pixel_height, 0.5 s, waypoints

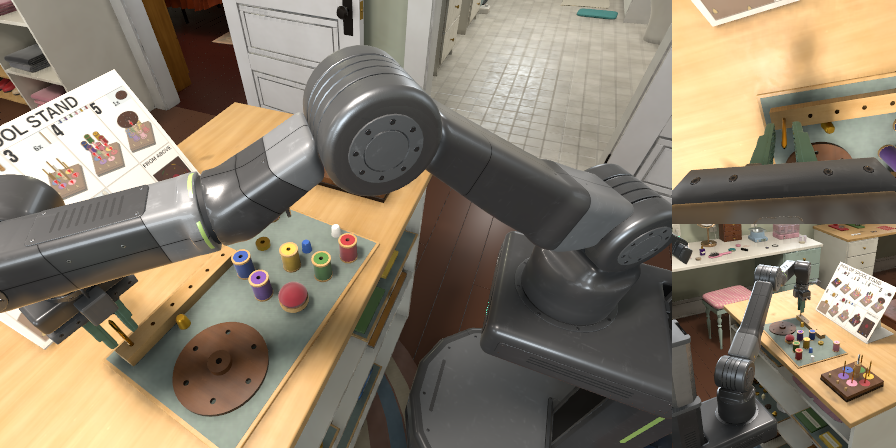R -343 470 269, 0 100 0, 58 0 81, 22. Base. Camera 541, -5 71 70, 100 6 0

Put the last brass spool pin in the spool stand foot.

R118330072500500500478 B500500500
